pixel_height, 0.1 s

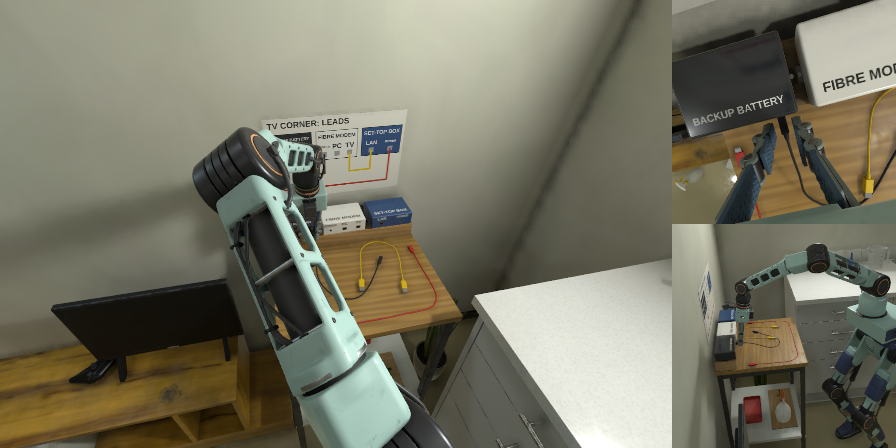R -79 613 716, -3 99 17, 98 -1 21, 26. Base. Camera 698, 0 63 78, 100 0 0

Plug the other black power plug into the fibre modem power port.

R309233087500500500502
